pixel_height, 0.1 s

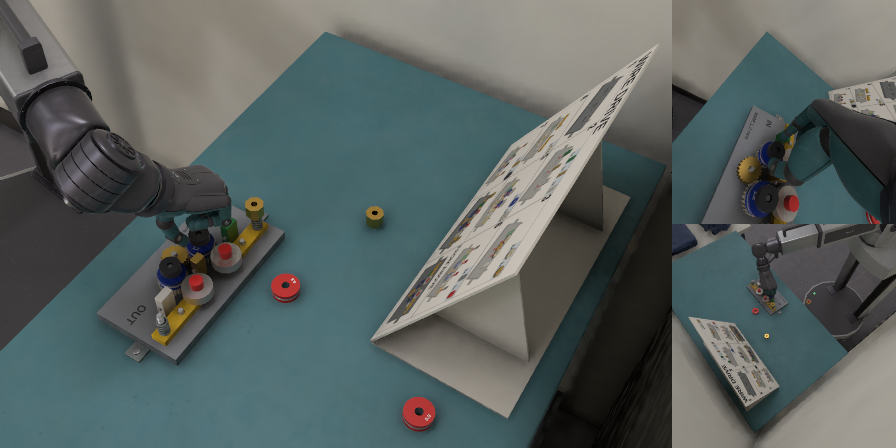R -177 820 666, 1 100 -1, 70 0 71, 15, tips 15 24 122, 15 71 123, 6 36 87, -8 31 78, -18 32 70. Base. Camera 890, 1 77 63, 100 -1 0

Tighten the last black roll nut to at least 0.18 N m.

R197228066502457501497t500504500i500497500m500499499r500500500l500500501 B500500500
